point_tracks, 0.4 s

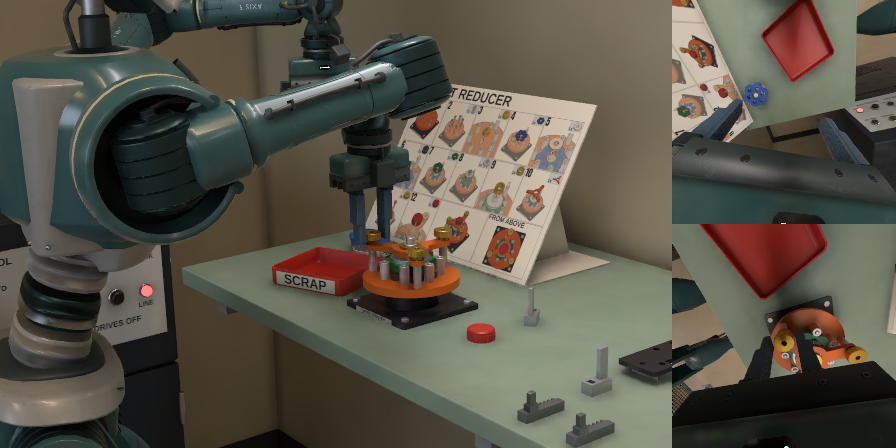R 53 12 1650, 4 96 27, 85 -17 49, 32. L -16 -152 1831, 4 96 26, -99 7 -10, 110. Base. Camera 554, -4 -96 -26
0: (368.2, 151.3, 1.618)
1: (356.0, 234.2, 1.637)
2: (385.4, 227.9, 1.663)
10: (321.9, 56.2, 1.800)
11: (285.3, 132.2, 1.825)
12: (364.4, 127.6, 1.837)
base: (0.000, 0.000, 0.000)

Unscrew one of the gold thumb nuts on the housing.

0: (368.1, 150.4, 1.618)
1: (354.8, 228.8, 1.661)
2: (387.1, 231.6, 1.639)
10: (321.9, 56.3, 1.800)
11: (285.4, 132.3, 1.825)
12: (364.4, 127.6, 1.837)
